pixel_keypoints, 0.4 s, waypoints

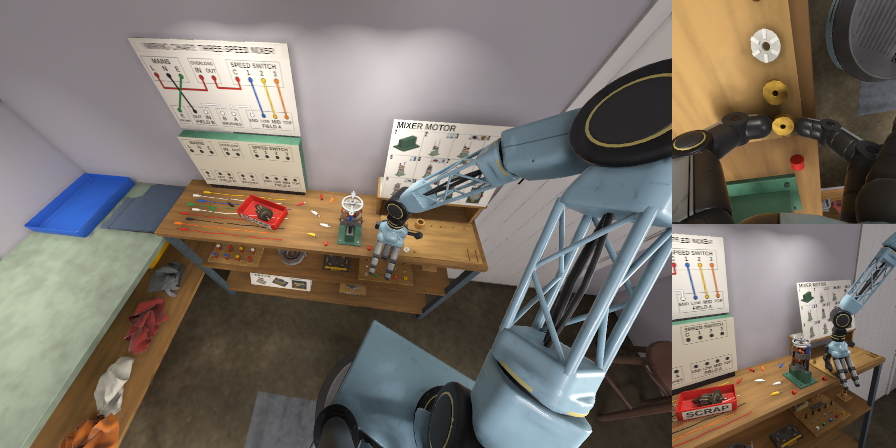R 206 100 917, 0 59 81, -35 76 -55, 23, tips 0 -25 157, 30 125 157, 0 22 160, -30 125 157. Camera 807, 0 -58 -81

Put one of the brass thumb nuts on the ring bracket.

R555510494550530491548539499t500502500i500495505m500495499r500495505
